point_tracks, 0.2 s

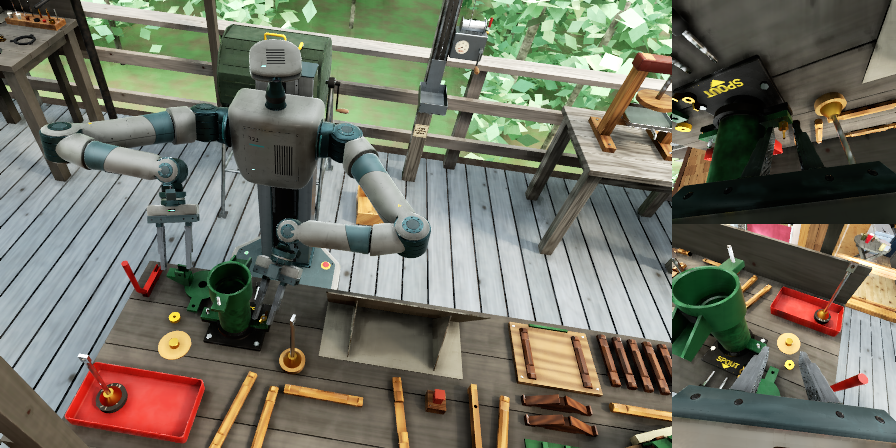R -442 112 1236, 2 100 8, -99 3 -14, 55. L -208 266 1272, -31 95 2, 93 31 -20, 34. Base. Camera 1206, 8 -69 -72
0: (173.2, 220.4, 1.227)
1: (189.6, 263.0, 1.242)
2: (161.3, 264.3, 1.231)
10: (274.8, 276.4, 1.269)
11: (270.6, 319.7, 1.267)
12: (253.5, 313.1, 1.277)
base: (0.000, 0.000, 0.000)

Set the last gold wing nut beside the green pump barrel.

0: (173.1, 220.4, 1.227)
1: (189.5, 263.0, 1.242)
2: (161.2, 264.3, 1.231)
10: (275.0, 276.3, 1.271)
11: (265.1, 317.4, 1.271)
12: (258.8, 315.0, 1.274)
